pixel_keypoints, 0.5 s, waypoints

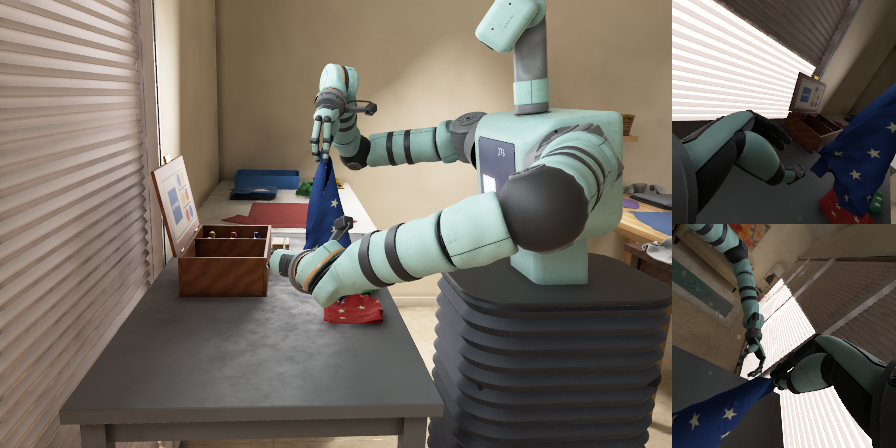R -25 -130 1021, -11 99 -6, -24 -9 -97, 0, tips 12 37 104, 18 42 105, 3 37 105. L -62 68 913, 22 13 97, 97 11 -23, 32, tips 12 -17 105, 18 -61 105, 3 -62 105. Base. Camera 478, 3 -97 -24

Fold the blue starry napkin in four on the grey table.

R492307500488399500486396500t503518492i498486493m502495497 L436550501477558499446553502t500500500i500500500m500500500 B500500500
